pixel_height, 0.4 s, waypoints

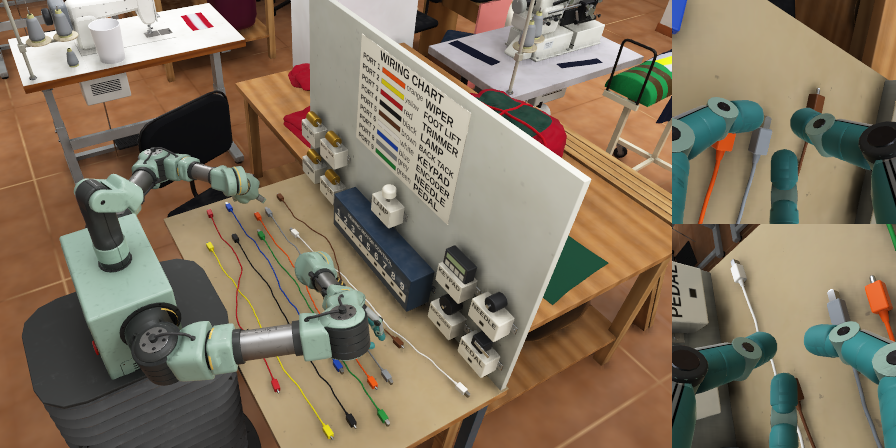R 127 1163 856, 67 64 -38, -57 76 30, 24, tips 0 -14 146, 20 11 147, -20 11 147. L -246 1186 1439, 10 73 67, 6 -68 73, 24, tips 0 13 146, 20 -11 147, -20 -11 147. Base. Camera 1287, 2 68 74, 100 -2 0

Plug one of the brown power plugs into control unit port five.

R360341089499552498501i500500500m500500500 L260209076511460506501t500501501i500500500m500500500 B500500500
